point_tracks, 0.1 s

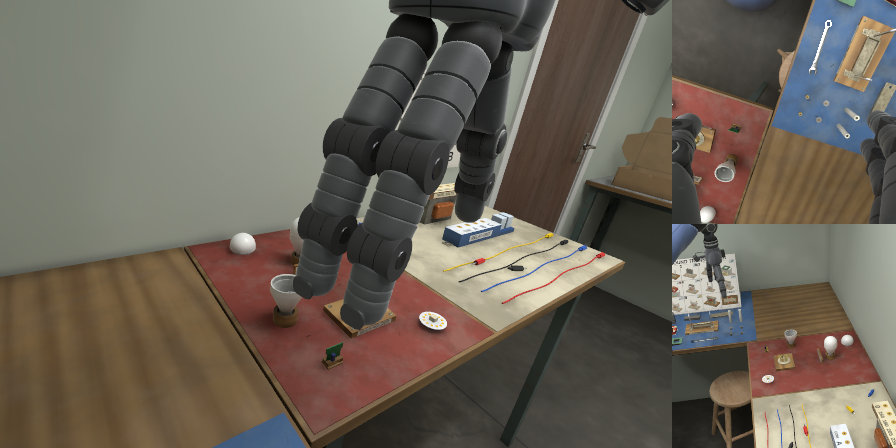R 59 1 241, -12 91 39, -62 24 -75, 152, tips 0 -92 177, 15 90 178, -15 90 178. Base. Camera 405, 12 -91 -39
0: (473.4, 19.6, 0.194)
1: (468.6, 200.1, 0.305)
2: (346.2, 267.1, 0.176)
3: (0.000, -0.092, 0.177)
4: (0.015, 0.090, 0.178)
5: (-0.015, 0.090, 0.178)
base: (0.000, 0.000, 0.000)

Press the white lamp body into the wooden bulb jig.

0: (468.9, 22.0, 0.195)
1: (466.0, 200.8, 0.307)
2: (342.8, 267.6, 0.177)
base: (0.024, -0.007, 0.008)
